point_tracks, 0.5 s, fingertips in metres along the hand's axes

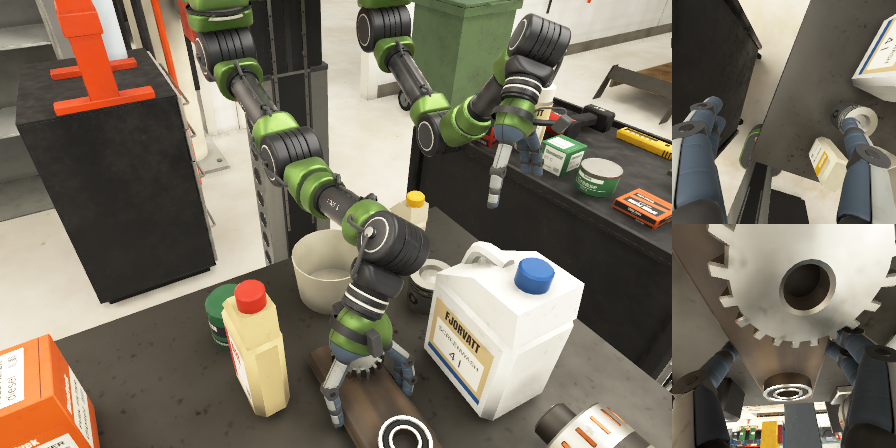R 53 254 653, 17 93 34, 88 -30 37, 93, tips 0 -57 146, 12 53 147, -12 53 147. L 319 -74 803, 16 87 47, -70 44 -57, 126, tips 0 75 145, 12 -74 147, -12 -74 147. Camera 1601, -1 -80 -61
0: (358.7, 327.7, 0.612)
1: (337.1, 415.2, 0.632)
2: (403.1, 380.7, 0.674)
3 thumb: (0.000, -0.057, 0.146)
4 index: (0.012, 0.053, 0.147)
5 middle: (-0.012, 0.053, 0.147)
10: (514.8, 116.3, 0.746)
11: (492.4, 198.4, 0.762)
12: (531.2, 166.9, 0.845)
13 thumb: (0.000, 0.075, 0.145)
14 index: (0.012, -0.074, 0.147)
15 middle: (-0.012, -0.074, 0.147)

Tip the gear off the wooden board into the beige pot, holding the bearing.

0: (359.4, 294.7, 0.574)
1: (341.4, 386.6, 0.596)
2: (402.4, 356.3, 0.633)
3 thumb: (0.000, -0.022, 0.144)
4 index: (0.012, 0.026, 0.146)
5 middle: (-0.012, 0.018, 0.143)
10: (522.5, 83.7, 0.714)
11: (498.9, 170.1, 0.729)
12: (538.6, 140.2, 0.812)
